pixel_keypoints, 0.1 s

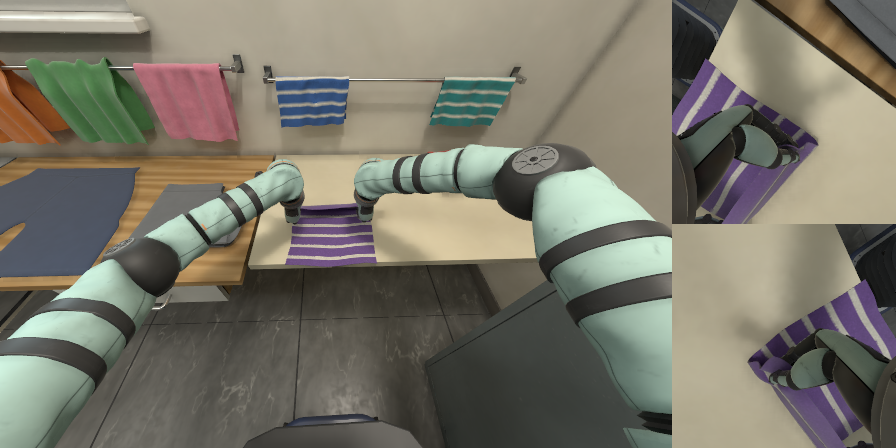R 76 -54 696, -17 -25 96, 10 96 26, 0, tips 13 34 105, 18 43 106, 4 41 106. L -118 -48 687, 7 -25 96, 6 -96 -26, 0, tips 12 -31 105, 19 -41 105, 7 -40 106. Base. Head -3 34. Camera 1270, 1 -67 -75

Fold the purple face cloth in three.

R537489492523472494523481494t502522490i498485493m500492496 L450492491461474493461484493t502477491i497515493m498507496 B500500500
